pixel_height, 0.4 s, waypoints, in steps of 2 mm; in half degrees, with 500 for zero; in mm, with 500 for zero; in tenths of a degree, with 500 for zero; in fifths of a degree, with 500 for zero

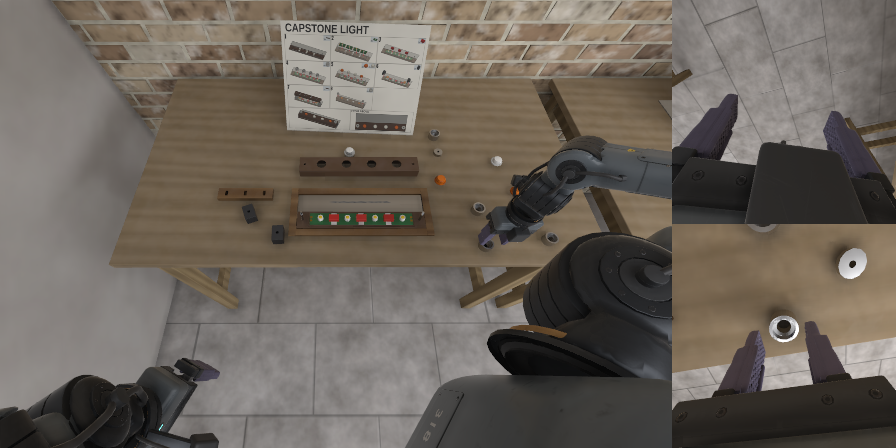R 402 676 303, 1 100 0, 100 -1 0, 44. L -216 491 -47, 0 100 0, 45 0 89, 94. Base. Head -52 63. Camera 1568, 0 89 45, 100 0 0

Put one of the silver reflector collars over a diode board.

R488242433501499501500 L185407538500501501500 B500500500 E505499
